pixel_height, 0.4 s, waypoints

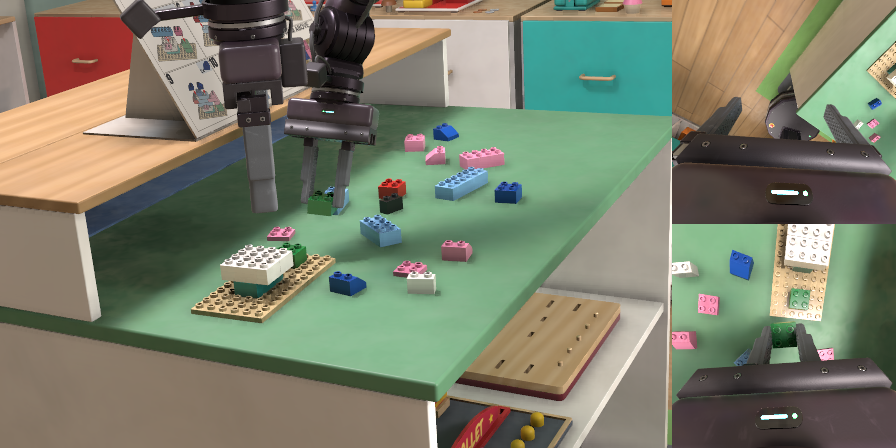R -51 440 1364, -19 92 -33, -96 -11 26, 31. L -84 272 916, 0 100 0, -8 0 100, 110. Base. Camera 519, -3 33 94, 100 8 0

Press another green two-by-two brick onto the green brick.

R289219063492521502470 L262175246500500500500 B500500500
